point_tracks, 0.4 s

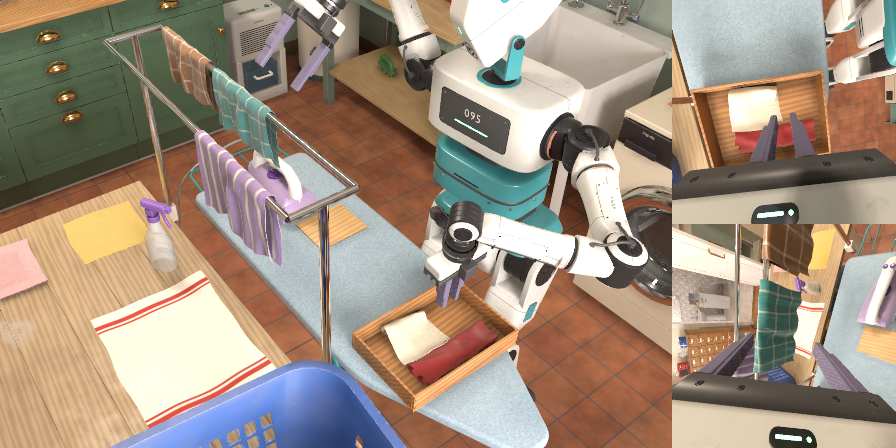R -122 -331 1521, -58 80 14, 57 28 77, 111. L 240 158 1499, -1 63 78, 81 -45 37, 23. Base. Camera 2102, -1 -76 -66
0: (310.7, 25.5, 1.503)
1: (259.5, 57.9, 1.470)
2: (297.4, 84.6, 1.571)
10: (453.9, 263.5, 1.406)
11: (453.7, 291.3, 1.507)
12: (438.7, 301.0, 1.491)
base: (0.000, 0.000, 0.000)

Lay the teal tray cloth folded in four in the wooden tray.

10: (456.3, 243.7, 1.386)
11: (450.5, 271.9, 1.490)
12: (433.6, 281.5, 1.470)
